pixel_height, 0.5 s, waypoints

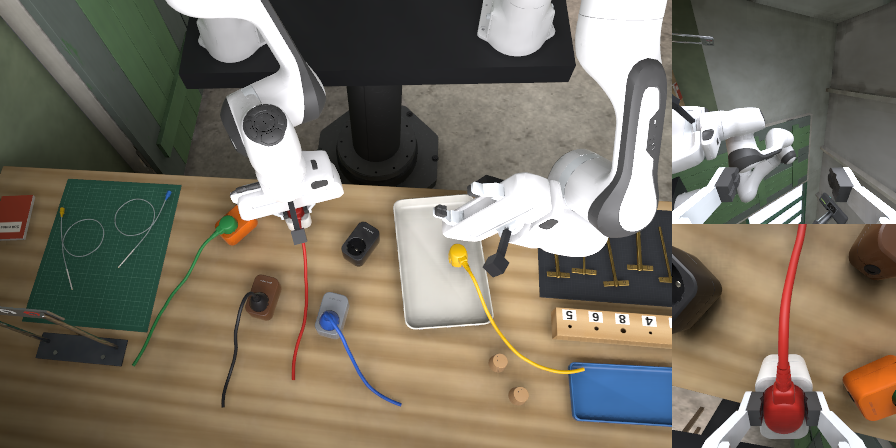R -167 1007 467, 2 100 -7, -97 0 -24, 33. L 122 809 381, -86 -50 4, 50 -87 -2, 76. Camera 1083, -8 92 40, 100 9 0

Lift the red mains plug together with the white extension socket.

R296189186512502474467 L457201274500500500500
